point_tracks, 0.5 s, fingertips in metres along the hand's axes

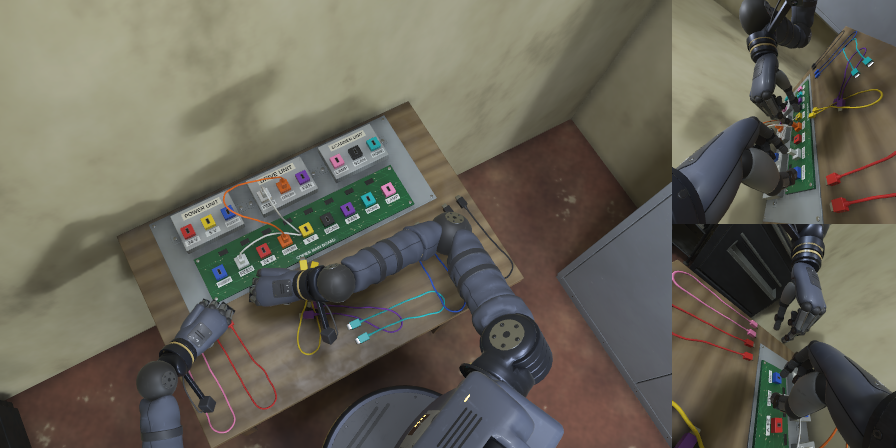R -149 150 1392, -26 7 96, -96 9 -27, 14, tips 15 26 125, 15 67 125, 6 43 74, -10 40 66, -21 39 60. L -245 198 1368, -1 -12 99, -70 71 8, 14, tips 15 -26 124, 15 -67 126, 7 -44 74, -10 -40 66, -22 -39 60. Base. Camera 1489, 3 -35 -94
0: (275.3, 295.0, 1.277)
1: (273.5, 291.9, 1.397)
2: (257.8, 293.8, 1.388)
3 thumb: (0.015, 0.026, 0.125)
4 index: (0.015, 0.067, 0.125)
5 middle: (0.006, 0.043, 0.074)
6 ring: (-0.010, 0.040, 0.066)
7 little: (-0.021, 0.039, 0.060)
10: (208.6, 333.5, 1.249)
11: (213.5, 322.6, 1.369)
12: (224.4, 311.3, 1.366)
13 thumb: (0.015, -0.026, 0.124)
14 index: (0.015, -0.067, 0.126)
15 middle: (0.007, -0.044, 0.074)
16 ring: (-0.010, -0.040, 0.066)
17 little: (-0.022, -0.039, 0.060)
base: (0.000, 0.000, 0.000)

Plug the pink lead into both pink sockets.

0: (255.9, 320.0, 1.277)
1: (252.2, 301.2, 1.394)
2: (237.2, 306.0, 1.385)
6 ring: (-0.010, 0.040, 0.065)
10: (189.7, 361.3, 1.255)
11: (183.6, 336.3, 1.366)
12: (196.7, 327.5, 1.366)
13 thumb: (0.015, -0.027, 0.124)
14 index: (0.015, -0.066, 0.125)
17 little: (-0.021, -0.039, 0.059)
